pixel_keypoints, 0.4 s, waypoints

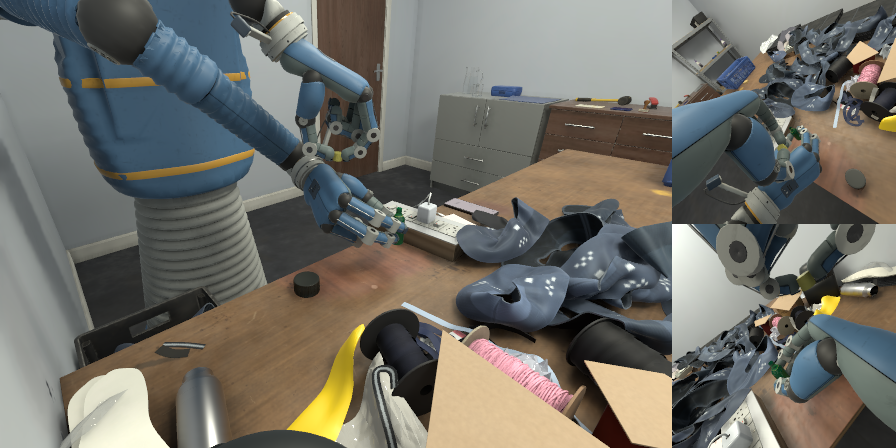R 122 5 745, 87 48 9, -15 45 -88, 19, tips 27 51 198, 42 96 200, 11 95 199, -18 66 95. L 5 -129 686, 1 90 44, -100 2 -2, 2, tips 30 -54 175, 33 -92 178, 11 -72 101, -19 -69 90. Camera 429, -1 -89 -45

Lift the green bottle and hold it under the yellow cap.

R462456496511497466507504484t503531490i497484495m499487494r500502496 L496312493493408494501408494t501494498i501506498m500501500r500500500
